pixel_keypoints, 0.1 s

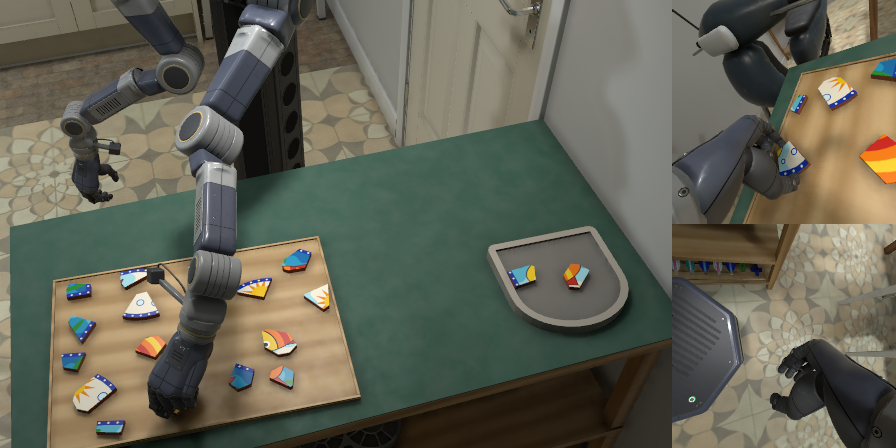R -577 -95 2056, 28 19 94, -39 92 -7, 32, tips 15 23 124, 21 70 125, 4 70 125, -12 70 122, -28 73 109. L -254 281 1291, 1 68 74, 54 -62 57, 28, tips 15 -17 124, 15 -75 125, 7 -44 67, -10 -40 59, -21 -40 54. Base. Camera 1984, -2 -68 -74

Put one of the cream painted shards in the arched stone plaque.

R249426500279432500272455500t500499500i500500500m500500500r500500500l500500500 L329688490348739488335762494t501489498i501511498m500500497r500499498l500500499 B500500500
